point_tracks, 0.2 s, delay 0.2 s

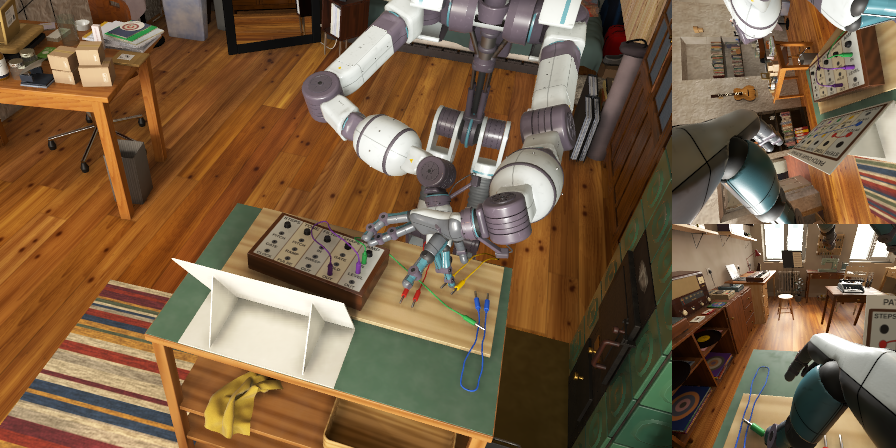R 309 115 1508, 41 82 40, -48 57 -67, 49, tips 22 11 153, 22 106 155, 9 54 92. L 114 73 1236, -77 64 1, 48 59 -65, 119, tips 21 14 152, 30 -130 154, 6 -130 154. Base. Camera 2044, 4 -75 -66
0: (440.0, 229.9, 1.460)
1: (460.5, 259.9, 1.531)
2: (451.2, 276.7, 1.485)
3: (0.022, 0.011, 0.153)
4: (0.022, 0.106, 0.155)
5: (0.009, 0.054, 0.092)
10: (433.7, 220.9, 1.234)
11: (408.1, 279.2, 1.191)
12: (372.3, 237.6, 1.281)
13: (0.021, 0.014, 0.152)
14: (0.030, -0.130, 0.154)
15: (0.006, -0.130, 0.154)
base: (0.000, 0.000, 0.000)

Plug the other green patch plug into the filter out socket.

0: (442.4, 265.6, 1.521)
1: (469.8, 297.3, 1.562)
2: (456.0, 312.1, 1.521)
5: (0.009, 0.054, 0.093)
10: (433.7, 221.3, 1.235)
11: (408.1, 279.6, 1.191)
12: (372.3, 237.9, 1.282)
